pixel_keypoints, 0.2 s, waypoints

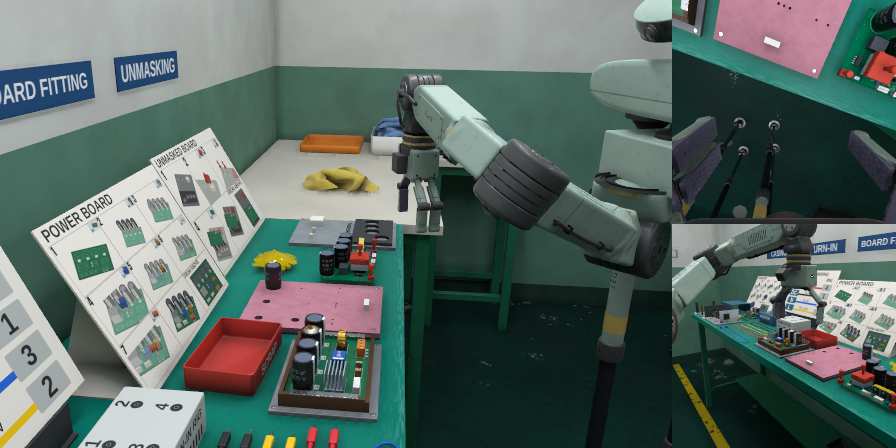R 153 -6 1164, -1 95 32, -24 -31 92, 120. Base. Camera 543, 1 -95 -32

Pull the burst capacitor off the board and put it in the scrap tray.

R572410482580513500559489468 B500500500
